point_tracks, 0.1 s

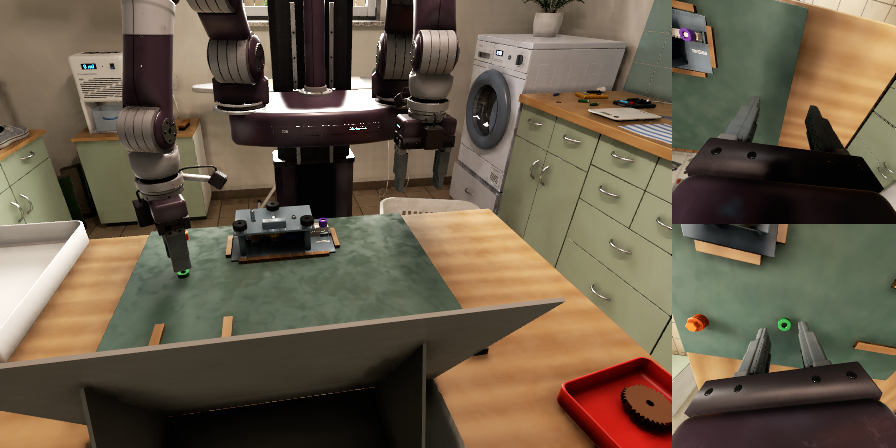R -275 56 689, 0 87 50, 52 42 -74, 40. L 154 -78 740, -1 87 49, 99 -7 15, 65. Base. Camera 444, 1 -87 -49
0: (162.2, 192.8, 0.630)
1: (173.4, 247.0, 0.712)
2: (181.3, 263.9, 0.667)
10: (425.4, 116.9, 0.681)
11: (439.0, 179.9, 0.747)
12: (395.8, 182.6, 0.734)
base: (0.000, 0.000, 0.000)

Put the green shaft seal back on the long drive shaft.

0: (165.1, 199.2, 0.637)
1: (175.9, 253.5, 0.715)
2: (182.8, 268.2, 0.676)
10: (425.5, 116.9, 0.681)
11: (439.0, 179.9, 0.747)
12: (395.8, 182.6, 0.734)
